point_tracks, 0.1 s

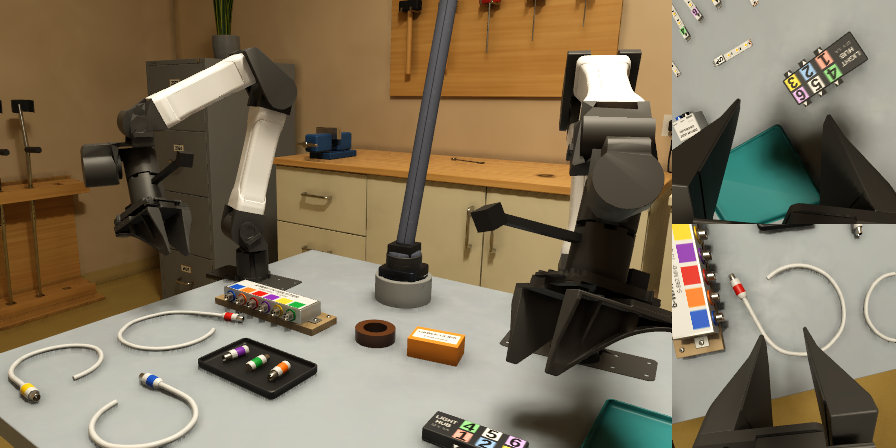R -255 39 882, 28 91 -29, -60 -6 -79, 34. L 192 129 539, -29 95 -15, -15 11 98, 75. Camera 354, 0 -97 -23
0: (160.9, 180.1, 0.917)
1: (189.1, 247.7, 0.904)
2: (160.8, 246.7, 0.861)
10: (559.8, 238.6, 0.557)
11: (509.6, 350.2, 0.585)
12: (558.3, 362.3, 0.492)

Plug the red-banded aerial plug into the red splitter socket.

0: (171.1, 182.4, 0.901)
1: (201.2, 251.2, 0.900)
2: (178.4, 252.6, 0.859)
